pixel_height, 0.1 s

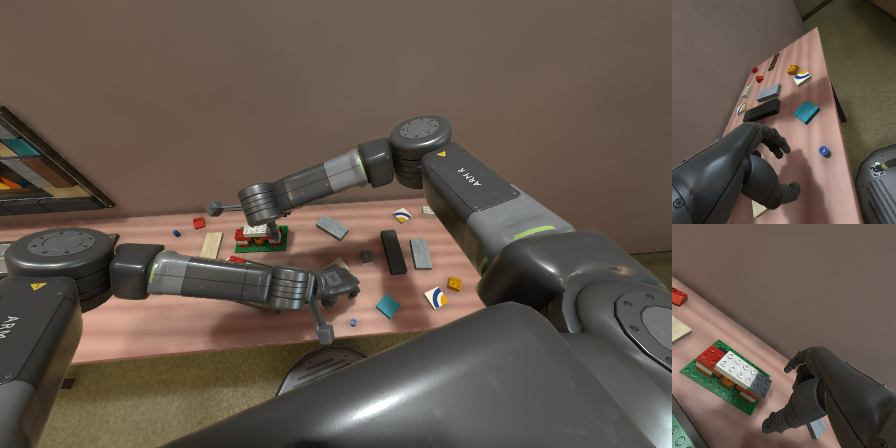R -164 545 399, 0 100 -1, -7 1 100, 49, tips 15 2 127, 15 90 124, 6 44 75, -10 41 66, -21 39 59. L 11 611 205, 0 100 0, -85 0 -53, 43, tips 15 -18 125, 24 -76 125, 7 -76 126, -10 -40 66, -22 -39 60. Base. Head -20 54. Camera 664, 0 81 59, 100 0 0

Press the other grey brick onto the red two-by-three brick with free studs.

R294226112500497500493t500501498i500488483m500500500r500500499l500500500 L339298052500500500500t500500500i500500500m500500500r500500500l500500500 B500500500
